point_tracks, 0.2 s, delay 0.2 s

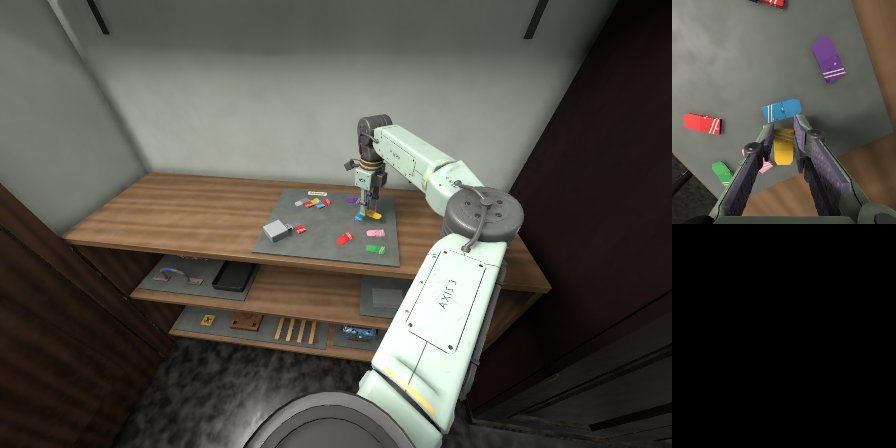R 98 -52 768, 0 75 66, 60 -53 60, 24. Camera 526, 0 -75 -67
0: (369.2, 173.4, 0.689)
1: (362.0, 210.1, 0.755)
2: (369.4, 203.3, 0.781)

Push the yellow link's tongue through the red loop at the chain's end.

0: (350.7, 173.5, 0.684)
1: (342.7, 208.1, 0.759)
2: (355.4, 205.8, 0.768)
